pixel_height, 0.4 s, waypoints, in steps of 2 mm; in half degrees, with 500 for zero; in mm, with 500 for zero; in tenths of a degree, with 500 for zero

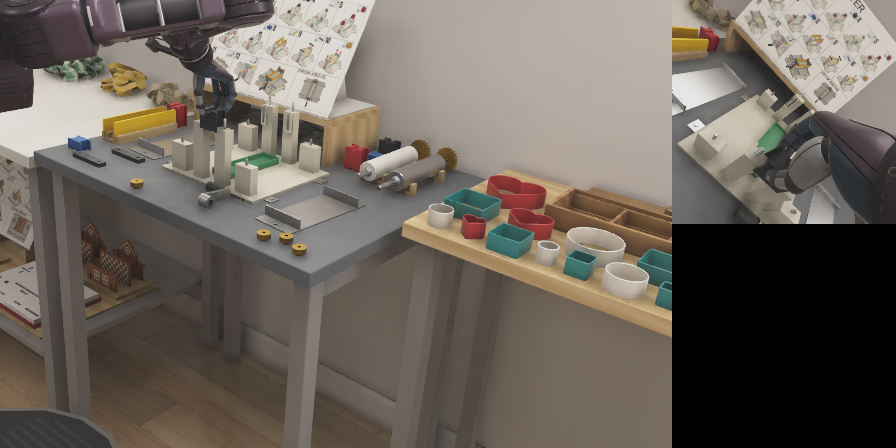R -222 436 1509, 1 100 -1, 53 0 85, 24, tips 13 20 104, 17 57 105, 3 56 105, -11 55 103, -23 52 91. Base. Camera 1415, 3 40 91, 100 -8 0

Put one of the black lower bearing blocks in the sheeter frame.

R208120477500500500485t499518495i500490497m500495498r500496499l500501501 B500500500
